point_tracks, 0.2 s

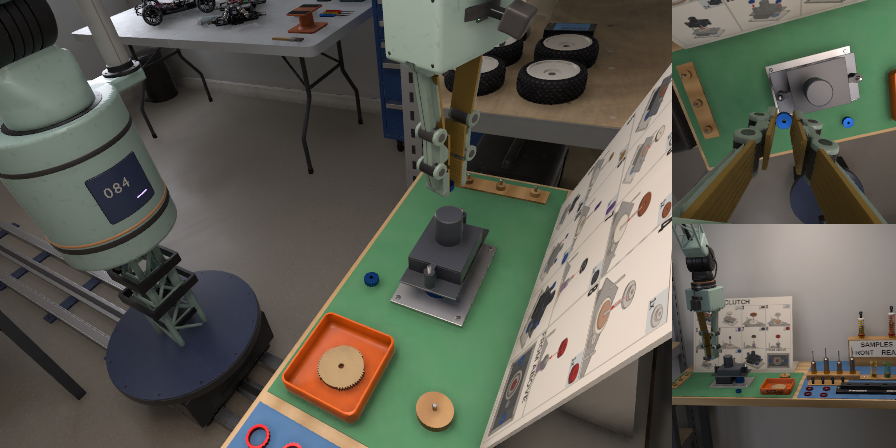R 147 -69 574, 14 74 65, -79 48 -38, 19. Camera 475, -15 -75 -65
0: (447.6, 85.6, 0.496)
1: (455.4, 164.9, 0.582)
2: (435.0, 177.9, 0.567)

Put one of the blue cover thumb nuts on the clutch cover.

0: (464.2, 87.9, 0.488)
1: (465.6, 171.6, 0.569)
2: (455.3, 178.4, 0.562)
